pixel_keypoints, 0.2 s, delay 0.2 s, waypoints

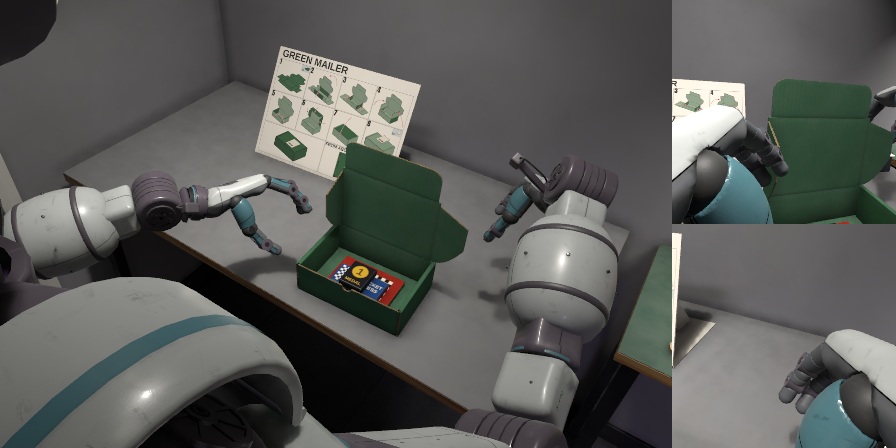R 326 -4 1108, -45 56 70, 50 -49 72, 73, tips 21 11 153, 30 104 154, 5 105 155. L -94 4 1090, 70 62 36, -50 78 -37, 83, tips 21 -6 153, 30 -108 154, 6 -109 155. Base. Camera 900, 2 -75 -66

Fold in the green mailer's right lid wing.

R679447528628508525640479521t500500500i500499500m500499499 L446477486482552514506488482t500499500i500500500m500500500 B499500500
